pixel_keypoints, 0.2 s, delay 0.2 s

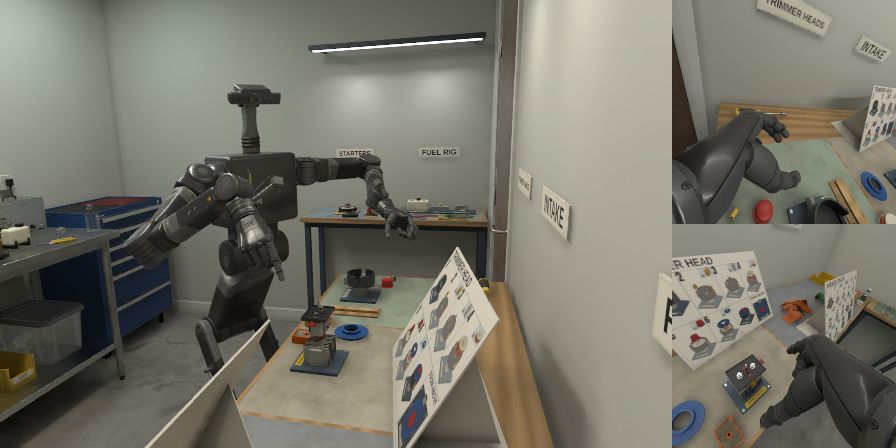R -131 102 1057, 42 87 26, 18 20 -96, 71, tips 15 -12 123, 15 106 124, 6 43 74, -10 40 66, -21 39 60. L 212 40 1548, -20 73 -66, -96 -2 26, 55, tips 15 -12 125, 24 -82 126, 7 -82 125, -10 -41 66, -21 -39 59. Base. Camera 1420, -3 -98 -20

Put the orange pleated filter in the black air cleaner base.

R419515533445572519445586536t500516501i500489501m500500500r500500500l500500501 L565478501550516502575517500t500500500i500500500m500500500r500500500l500500500 B500500500
